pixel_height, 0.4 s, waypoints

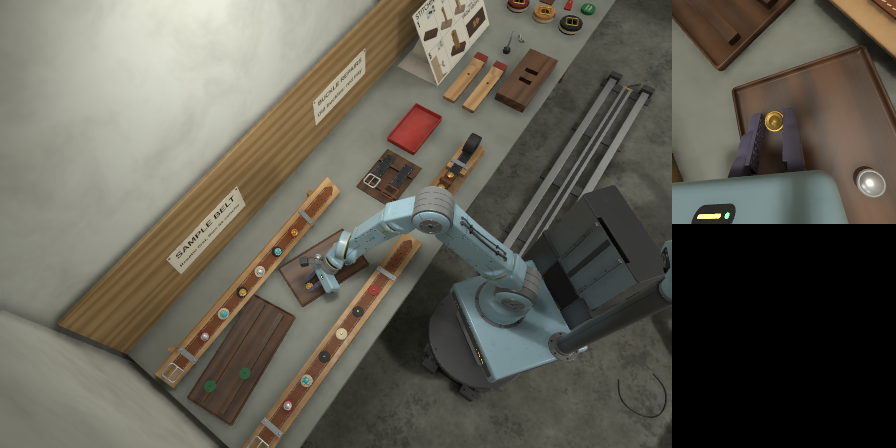R -151 1398 489, -68 64 -34, -45 0 89, 21. Base. Camera 1419, -4 89 44, 100 5 0

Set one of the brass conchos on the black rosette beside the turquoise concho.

R308284071500487500479
